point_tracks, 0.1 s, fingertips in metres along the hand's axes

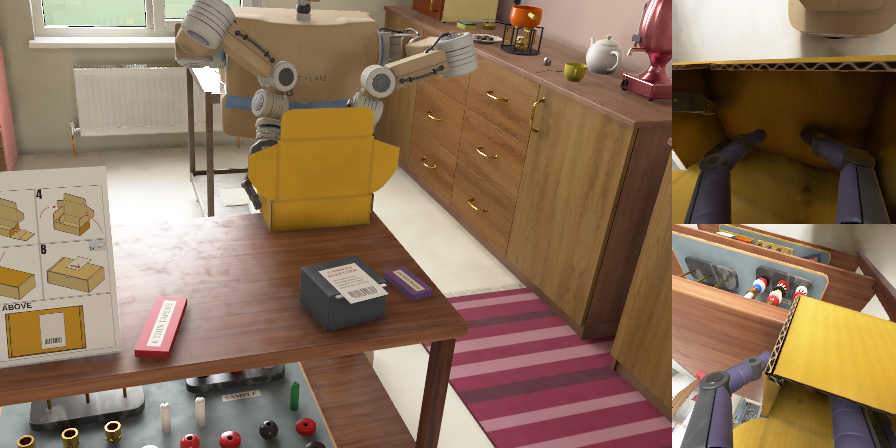R -161 -44 1567, -3 99 -11, 86 8 51, 18, tips 0 -20 144, 0 15 144. L -23 -48 1600, -38 91 14, 85 29 45, 39, tips 0 27 145, 0 -28 146. Base. Camera 1497, 6 -89 -44
0: (267.2, 152.6, 1.581)
1: (257.5, 203.0, 1.558)
2: (272.5, 204.6, 1.577)
3 thumb: (0.000, -0.020, 0.144)
4 index: (0.000, 0.015, 0.144)
10: (345.0, 155.3, 1.584)
11: (336.0, 206.4, 1.614)
12: (314.6, 198.9, 1.587)
13 thumb: (0.000, 0.027, 0.145)
14 index: (0.000, -0.028, 0.146)
base: (0.000, 0.000, 0.000)

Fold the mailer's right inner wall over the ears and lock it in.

0: (267.2, 152.7, 1.581)
1: (255.4, 202.9, 1.555)
2: (274.6, 204.9, 1.580)
3 thumb: (0.000, -0.022, 0.146)
4 index: (0.000, 0.023, 0.146)
10: (345.1, 157.4, 1.587)
11: (337.4, 208.8, 1.619)
12: (313.0, 200.2, 1.588)
13 thumb: (0.000, 0.035, 0.148)
